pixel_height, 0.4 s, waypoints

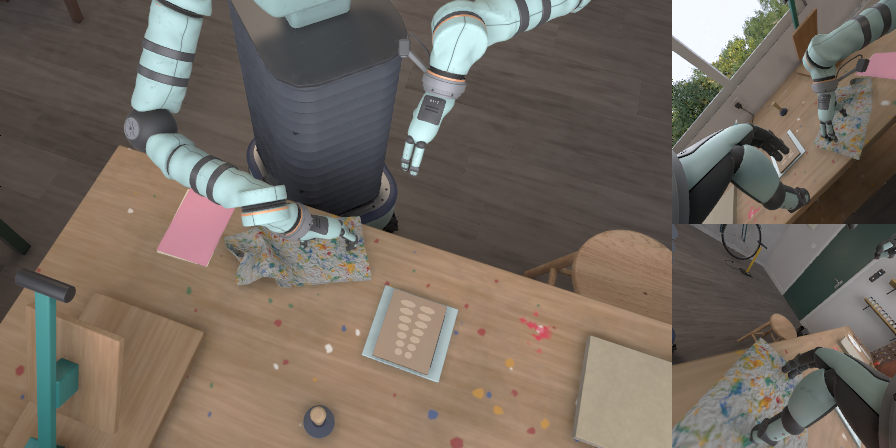R -9 947 448, 1 100 0, 100 -1 3, 72, tips 13 -3 104, 18 82 105, 4 83 105. L 138 757 525, -1 100 0, 34 0 94, 48, tips 12 -9 104, 18 -69 105, 3 -70 105. Camera 968, 1 89 46, 100 -1 0

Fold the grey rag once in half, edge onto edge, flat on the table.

R306236052501527501480t500509500i500492500m500492500 L414152212t500500501i500499501m500500500
